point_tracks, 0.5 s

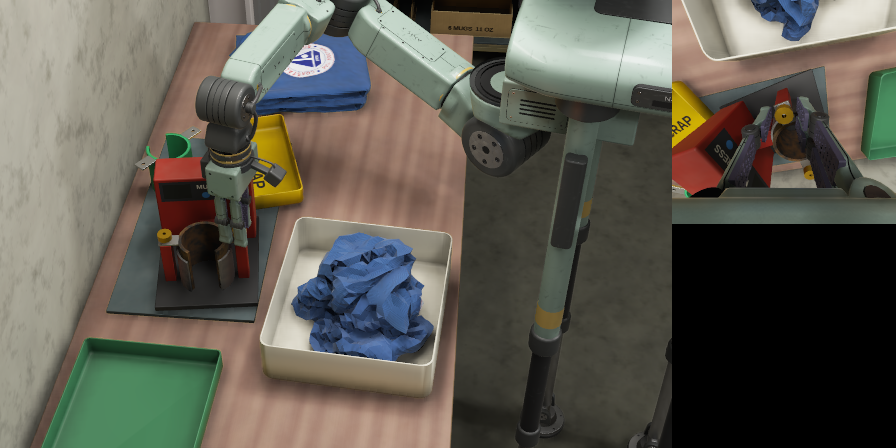R -156 3 1797, 2 73 68, -34 64 -68, 31. Base. Camera 1354, -2 -73 -68
0: (231.6, 167.5, 1.715)
1: (243.9, 214.6, 1.814)
2: (231.1, 235.3, 1.779)
base: (0.000, 0.000, 0.000)

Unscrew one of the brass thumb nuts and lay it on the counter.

0: (231.9, 167.1, 1.715)
1: (253.9, 223.9, 1.797)
2: (221.8, 225.1, 1.797)
